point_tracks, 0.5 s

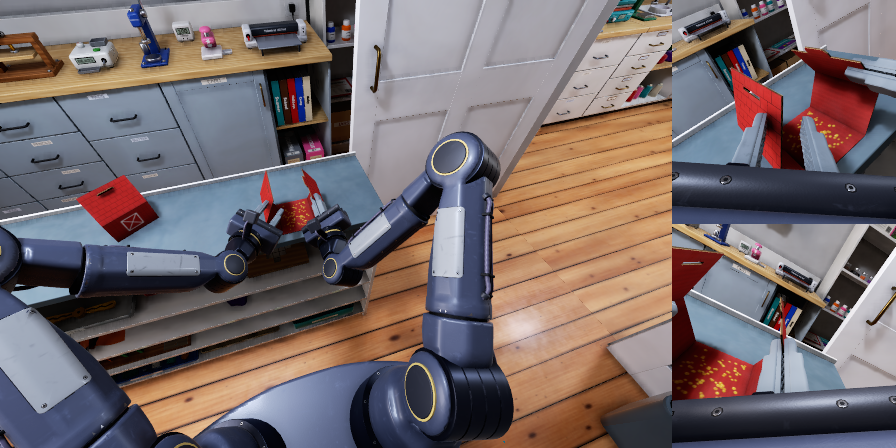R -52 -65 750, -30 -74 60, 80 -53 -26, 1. L -162 -36 719, 23 -57 78, 87 48 9, 32. Base. Camera 645, 0 -63 -78
0: (328.2, 233.1, 0.678)
1: (312.2, 200.7, 0.753)
2: (318.3, 196.3, 0.747)
10: (248.9, 237.7, 0.625)
11: (280.2, 213.7, 0.721)
12: (262.0, 203.8, 0.716)
base: (0.000, 0.000, 0.000)

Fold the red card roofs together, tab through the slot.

0: (319.4, 235.9, 0.676)
1: (305.0, 203.4, 0.752)
2: (309.9, 198.6, 0.744)
10: (239.4, 221.3, 0.614)
11: (281.2, 213.8, 0.711)
12: (267.2, 199.7, 0.717)
